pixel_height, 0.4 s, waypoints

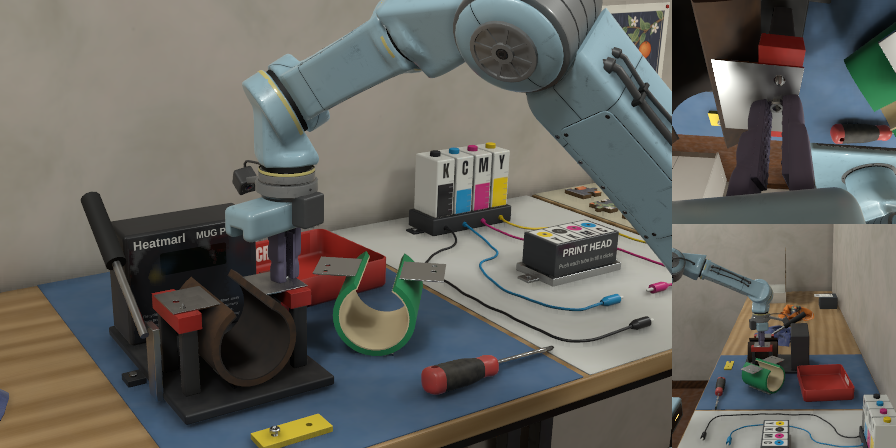R -54 372 985, 0 100 0, 66 0 76, 10. Camera 497, 0 31 95, 100 0 0

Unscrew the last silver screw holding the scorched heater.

R285266124500440500490
